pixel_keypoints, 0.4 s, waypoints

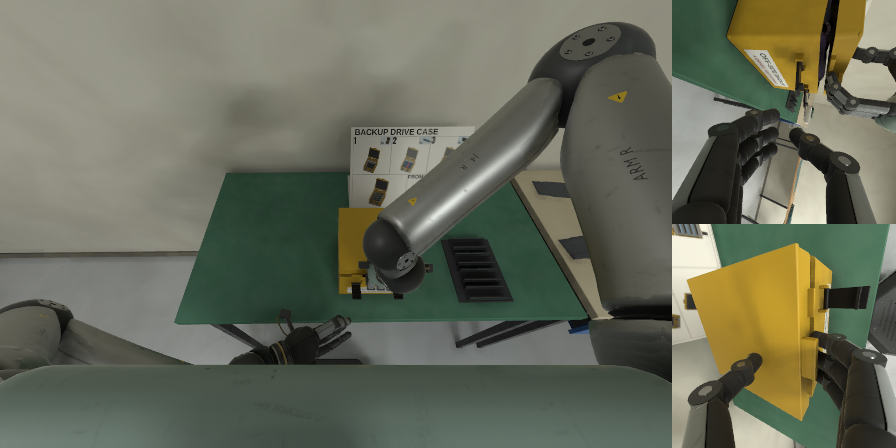R 106 98 625, 1 11 99, 0 99 -11, 54, tips 0 -35 145, 23 37 146, 0 37 146, -23 36 147. L 16 248 597, 81 -18 55, 31 -68 -67, 11, tips 0 15 145, 23 -14 146, 0 -14 146, -23 -14 147. Base. Head 0 55. Camera 1553, 0 -57 -82

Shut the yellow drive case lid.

R549563514539535511540582511t500498500i500498500m500499500r500499500 L462683501508644497503654505t500500499i500500500m500500500r500500500 B500500500
